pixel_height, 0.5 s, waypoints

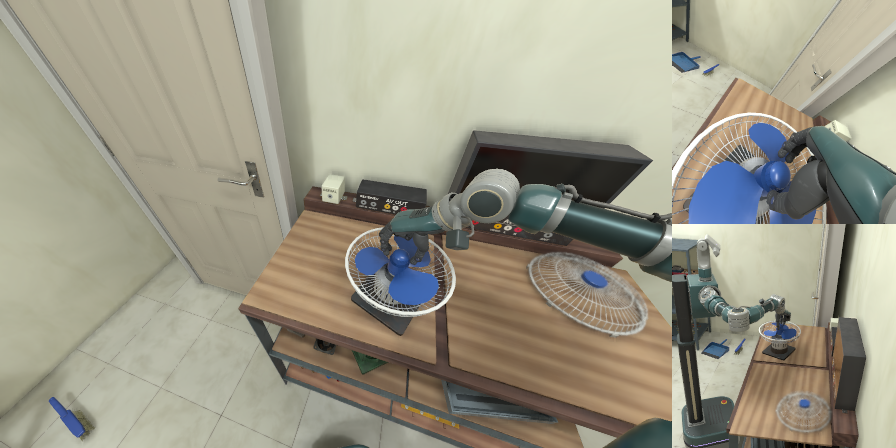R 149 401 341, 0 100 0, -83 0 55, 47, tips 15 16 125, 24 77 126, 7 78 126, -10 40 66, -22 39 60. Base. Camera 594, 0 67 74, 100 0 0

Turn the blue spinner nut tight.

R399253193500391500501t500500500i500500500m500501500r500500500l500500500 B500500500
